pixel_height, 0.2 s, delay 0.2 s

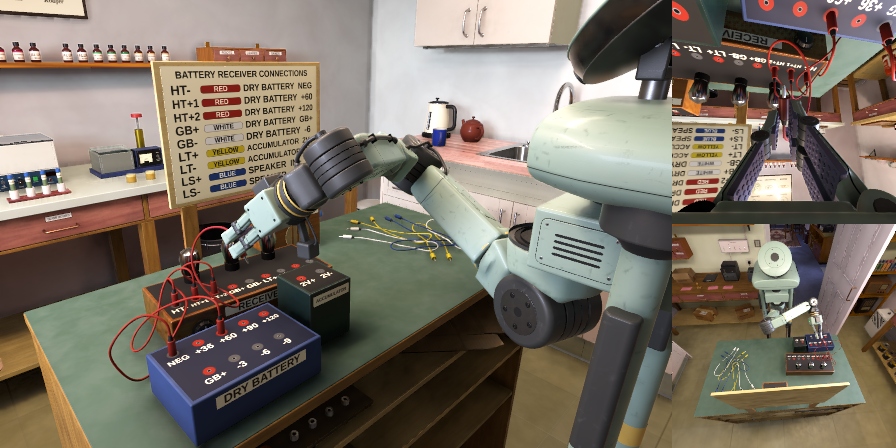R -153 271 655, -64 62 46, -59 0 -81, 10. Base. Camera 482, 0 35 94, 100 -1 0

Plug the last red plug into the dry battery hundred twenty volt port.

R253279132494504492499
